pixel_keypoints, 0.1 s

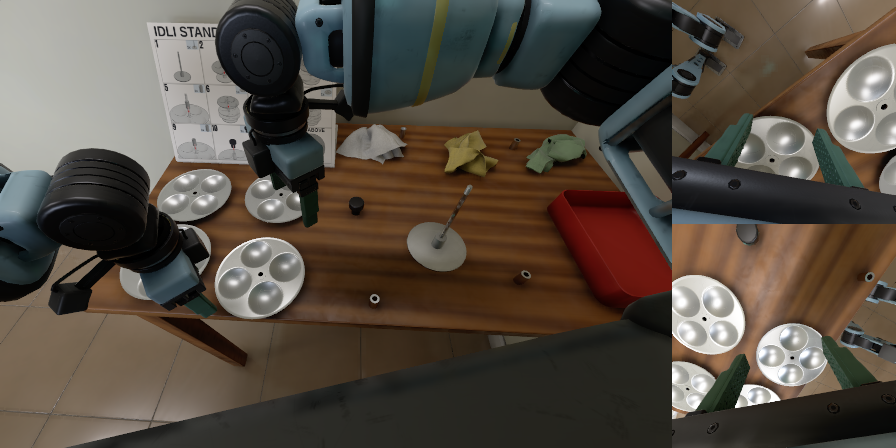R -65 -39 403, 0 60 80, 59 65 -48, 83. L -214 101 408, 0 59 81, -60 -65 47, 69. Base. Camera 465, 0 -60 -80

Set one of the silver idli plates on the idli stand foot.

R449403606446462574475517591 L326543533357568524376633525
